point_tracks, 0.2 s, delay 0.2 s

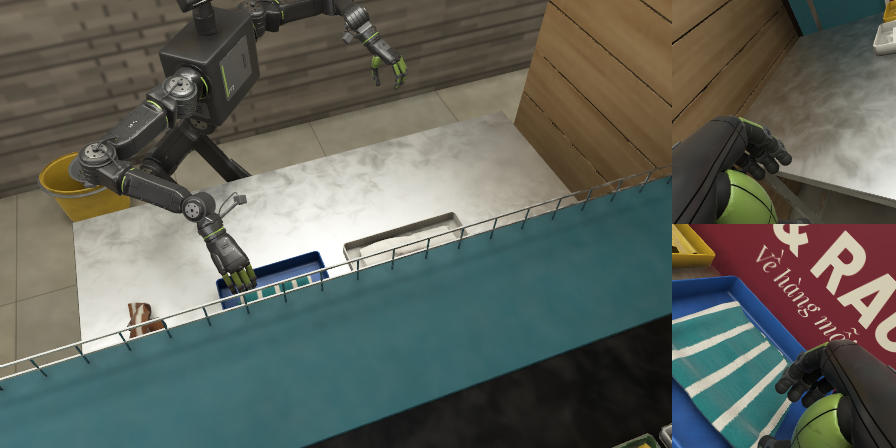R -233 145 1463, 14 75 65, 60 46 -66, 41, tips 15 19 124, 21 75 125, 4 75 125, -12 76 121, -27 78 109. L 165 -452 1841, 9 79 60, -87 -23 44, 52, tips 15 -14 125, 21 -80 126, 4 -80 126, -13 -81 121, -28 -83 110. Base. Camera 2164, -2 -64 -77
0: (231.7, 245.7, 1.385)
1: (238.1, 273.5, 1.483)
2: (249.8, 285.9, 1.443)
3: (0.015, 0.019, 0.124)
4: (0.021, 0.075, 0.125)
5: (0.004, 0.075, 0.125)
6: (-0.012, 0.076, 0.121)
7: (-0.027, 0.078, 0.109)
10: (385.0, 45.8, 1.769)
11: (376.4, 81.0, 1.857)
12: (396.6, 83.8, 1.826)
13: (0.015, -0.014, 0.125)
14: (0.021, -0.080, 0.126)
15: (0.004, -0.080, 0.126)
16: (-0.013, -0.081, 0.121)
17: (-0.028, -0.083, 0.110)
base: (0.000, 0.000, 0.000)

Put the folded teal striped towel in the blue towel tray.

0: (241.3, 243.9, 1.388)
1: (247.2, 271.9, 1.486)
2: (259.8, 283.8, 1.446)
3: (0.015, 0.019, 0.125)
6: (-0.013, 0.076, 0.121)
10: (385.1, 45.9, 1.769)
11: (376.4, 81.0, 1.857)
12: (396.7, 83.9, 1.826)
13: (0.015, -0.013, 0.125)
14: (0.021, -0.079, 0.126)
16: (-0.013, -0.080, 0.122)
17: (-0.028, -0.082, 0.110)
base: (0.000, -0.001, -0.030)
